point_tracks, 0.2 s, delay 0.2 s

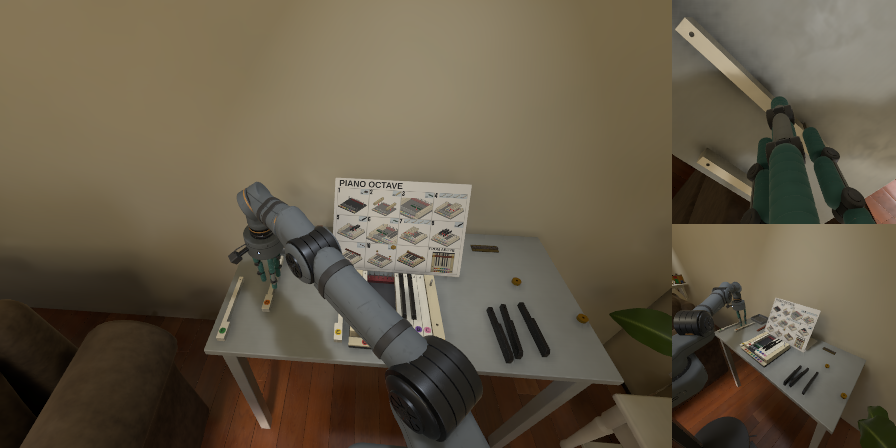R -195 164 930, -2 74 67, 100 8 -6, 36. Base. Camera 799, 0 -75 -67
0: (265.5, 250.2, 0.850)
1: (261.9, 276.2, 0.932)
2: (279.9, 277.8, 0.929)
base: (0.000, 0.000, 0.000)

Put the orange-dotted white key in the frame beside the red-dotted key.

0: (266.3, 252.7, 0.857)
1: (262.6, 278.3, 0.939)
2: (280.4, 279.9, 0.936)
